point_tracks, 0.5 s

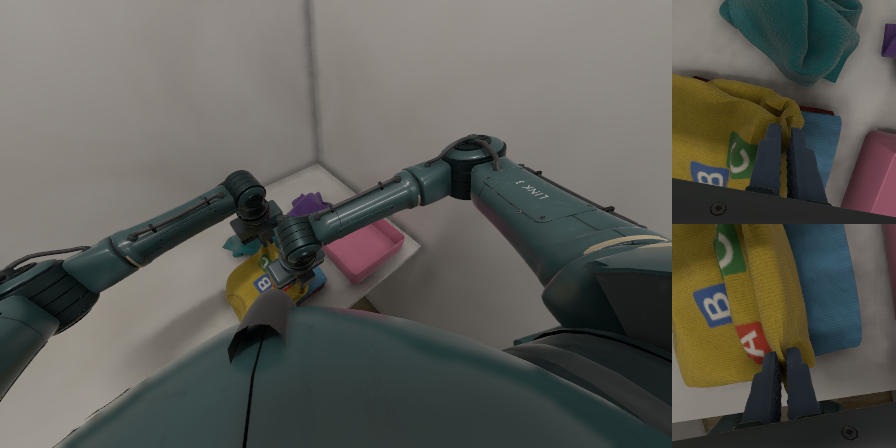R -99 130 539, -19 51 84, 78 -45 44, 7. L -188 46 608, -6 53 85, 78 -50 37, 7. Base. Head -14 50. Camera 1400, 0 -64 -77
0: (296.0, 258.6, 0.438)
1: (289.1, 280.3, 0.533)
2: (298.7, 274.1, 0.545)
10: (255.2, 215.3, 0.507)
11: (270.3, 237.3, 0.613)
12: (261.4, 242.6, 0.603)
base: (0.000, 0.000, 0.000)
head: (-0.245, 0.873)

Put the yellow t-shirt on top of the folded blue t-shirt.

0: (311.3, 255.7, 0.475)
1: (301.8, 277.5, 0.568)
2: (310.7, 271.8, 0.581)
10: (271.3, 216.4, 0.541)
11: (282.4, 237.5, 0.647)
12: (274.1, 242.5, 0.637)
